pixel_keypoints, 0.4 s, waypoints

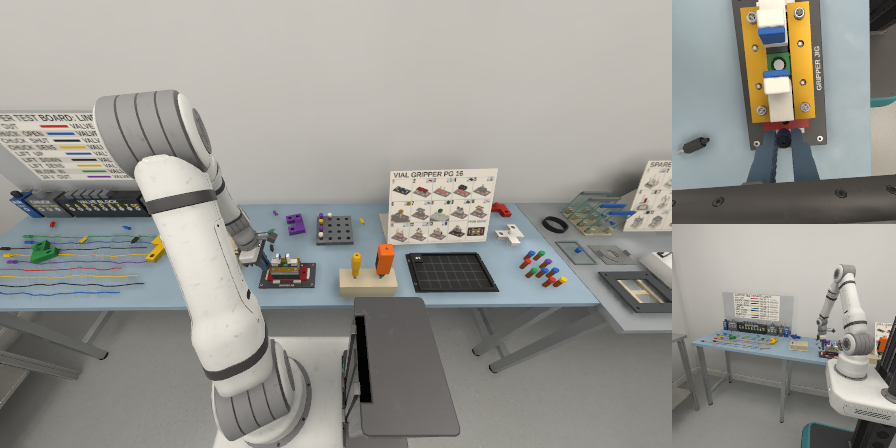R -249 144 791, 18 69 71, 1 72 -70, 13. Base. Head -90 46. Camera 738, 0 -70 -72

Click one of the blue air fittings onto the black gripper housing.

R417531509432559503431565514 E501500
